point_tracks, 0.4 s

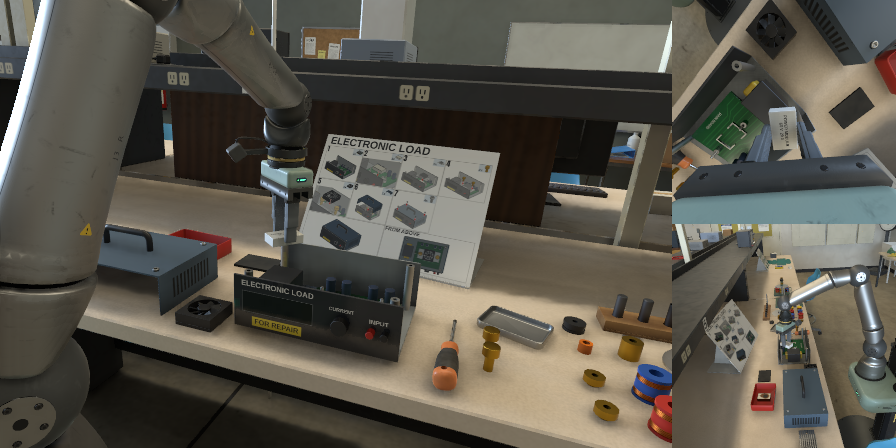R -92 14 790, -6 95 31, -54 -29 79, 35. Base. Camera 388, 6 -95 -30
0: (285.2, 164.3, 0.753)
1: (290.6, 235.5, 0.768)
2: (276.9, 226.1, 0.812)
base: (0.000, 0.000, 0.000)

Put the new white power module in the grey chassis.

0: (332.6, 173.3, 0.704)
1: (327.9, 248.6, 0.719)
2: (328.7, 239.2, 0.762)
